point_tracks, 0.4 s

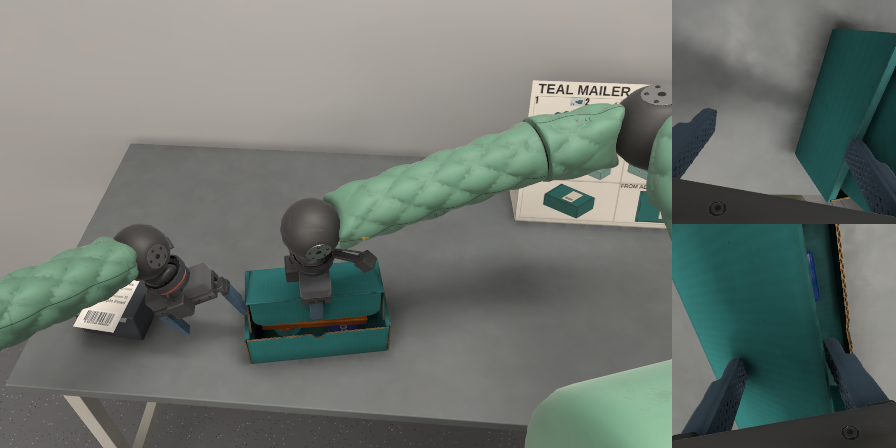R -36 120 998, 0 55 84, 10 83 -54, 66. L -221 168 1032, 39 60 70, 92 -34 -22, 110. Base. Camera 933, -1 -68 -73
0: (311.9, 258.2, 0.898)
1: (312.1, 270.6, 1.022)
2: (316.1, 315.3, 0.975)
10: (172.9, 281.3, 0.948)
11: (243.9, 305.6, 1.018)
12: (180.8, 327.4, 1.046)
base: (0.000, 0.000, 0.000)

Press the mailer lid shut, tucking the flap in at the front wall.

0: (313.4, 269.4, 0.901)
1: (312.7, 276.7, 1.028)
2: (317.3, 327.7, 0.977)
10: (175.5, 283.7, 0.951)
11: (244.4, 309.2, 1.024)
12: (180.4, 329.5, 1.049)
